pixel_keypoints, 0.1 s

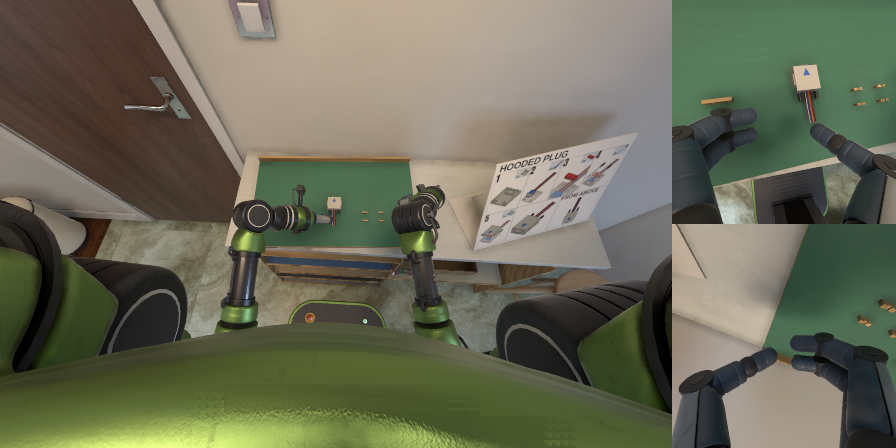R 249 -84 806, 4 -18 98, -89 45 11, 12, tips 0 -15 129, 12 14 130, -12 14 131. L -71 -30 784, 22 -12 97, 96 19 -20, 53, tips 0 35 133, 12 -35 134, -12 -35 134. Camera 800, 0 -39 -92

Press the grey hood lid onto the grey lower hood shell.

R589463500583454499572463501t500500500i500500500m500500500 L461492497484489499465483496t500500499i500501499m500501499
